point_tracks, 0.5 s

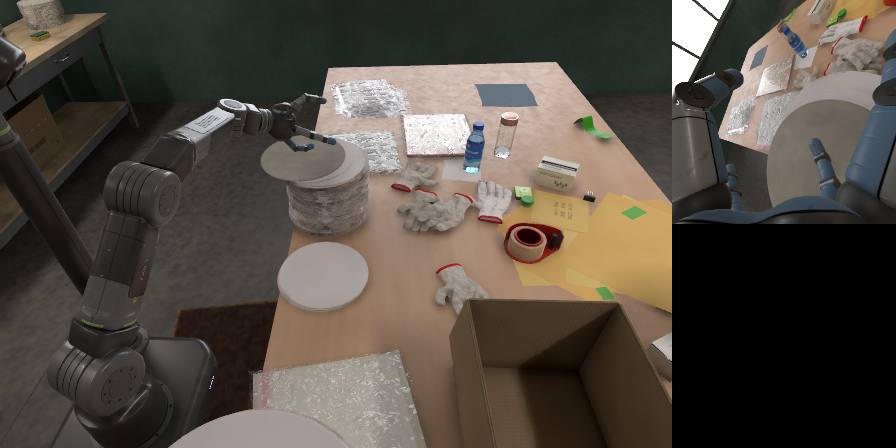R -58 -277 1209, 80 -7 59, -27 84 47, 114, tips 0 -68 147, 114 0 129, 0 62 147, -114 0 129. Camera 914, -5 -75 -66
0: (276.4, 120.9, 1.138)
1: (320.4, 100.5, 1.178)
2: (308.4, 146.1, 1.240)
3: (0.000, -0.068, 0.147)
4: (0.114, 0.000, 0.129)
5: (0.000, 0.062, 0.147)
6: (-0.114, 0.000, 0.129)

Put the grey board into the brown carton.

0: (224.5, 124.7, 1.156)
1: (271.7, 109.7, 1.183)
2: (263.2, 148.1, 1.244)
3: (0.000, -0.063, 0.147)
5: (0.000, 0.052, 0.147)
